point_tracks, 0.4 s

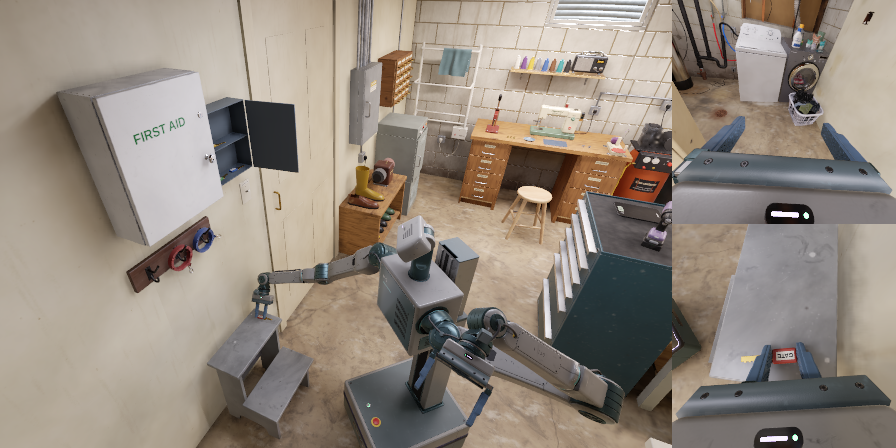R -421 511 1984, -13 99 -1, -97 -13 20, 35. L 232 381 765, -60 71 -37, -79 -44 44, 110. Camera 2051, 0 -83 -56
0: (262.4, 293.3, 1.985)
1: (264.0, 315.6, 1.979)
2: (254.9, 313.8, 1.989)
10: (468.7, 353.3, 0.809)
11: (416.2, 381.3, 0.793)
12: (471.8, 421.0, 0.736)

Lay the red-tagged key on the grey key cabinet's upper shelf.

0: (262.9, 287.0, 1.952)
1: (261.6, 309.0, 1.949)
2: (258.2, 308.3, 1.953)
10: (468.7, 353.3, 0.809)
11: (416.1, 381.3, 0.793)
12: (471.8, 421.0, 0.736)
